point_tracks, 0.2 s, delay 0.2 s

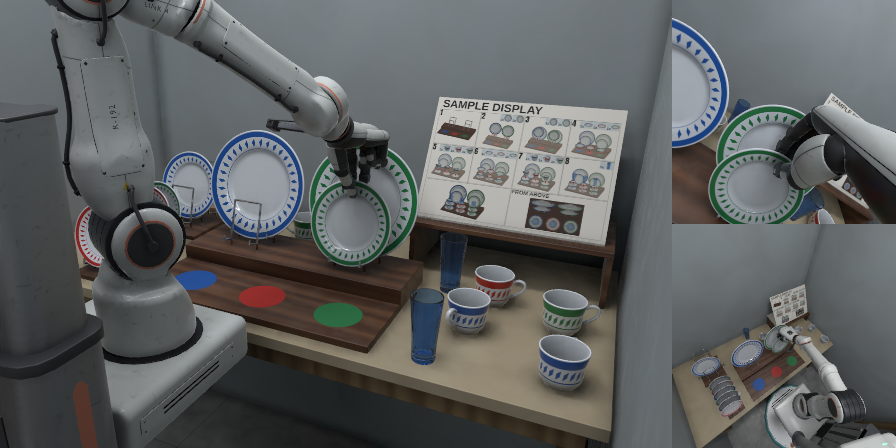R 40 -82 1271, 13 79 60, 41 -59 69, 2, tips 21 55 177, 34 78 179, 9 78 178, -15 60 80, -31 59 72. Base. Camera 1367, 1 -94 -35
0: (346.9, 136.4, 1.199)
1: (351.5, 187.9, 1.263)
2: (355.4, 182.4, 1.278)
3: (0.021, 0.055, 0.177)
4: (0.034, 0.078, 0.179)
5: (0.009, 0.078, 0.178)
6: (-0.015, 0.060, 0.080)
7: (-0.031, 0.059, 0.072)
base: (0.000, 0.000, 0.000)

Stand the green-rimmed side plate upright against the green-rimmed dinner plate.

0: (346.7, 136.3, 1.198)
1: (349.8, 189.9, 1.257)
2: (356.8, 180.0, 1.284)
3: (0.021, 0.046, 0.176)
4: (0.034, 0.087, 0.178)
5: (0.009, 0.088, 0.178)
6: (-0.015, 0.058, 0.085)
7: (-0.031, 0.057, 0.077)
